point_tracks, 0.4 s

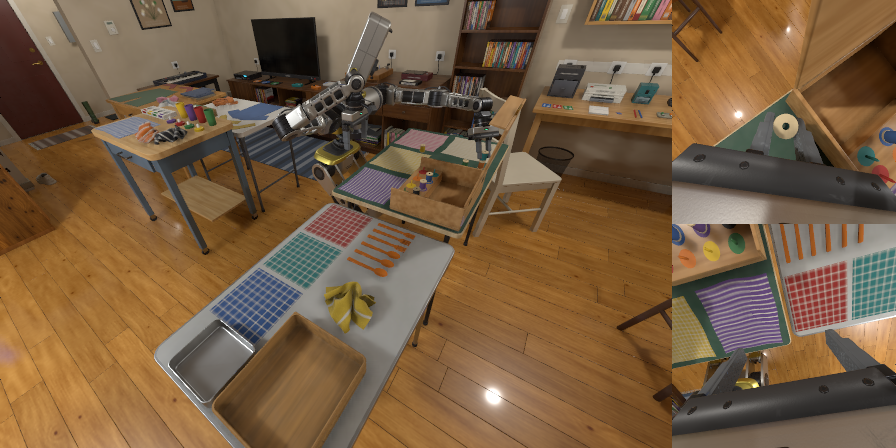R 77 -324 1086, 7 77 64, -58 55 -60, 110. L 640 -296 1213, 12 98 16, -99 12 -4, 27. Base. Camera 728, -7 -77 -63
0: (354.3, 107.7, 1.009)
1: (363.7, 133.6, 1.125)
2: (345.5, 146.0, 1.047)
10: (482.0, 126.0, 1.193)
11: (477.6, 155.3, 1.212)
12: (488.2, 154.1, 1.214)
base: (0.000, 0.000, 0.000)

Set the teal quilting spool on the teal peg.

0: (354.3, 107.7, 1.009)
1: (363.7, 133.6, 1.125)
2: (345.6, 146.0, 1.047)
10: (464.9, 124.3, 1.187)
11: (467.2, 153.1, 1.206)
12: (471.1, 152.1, 1.211)
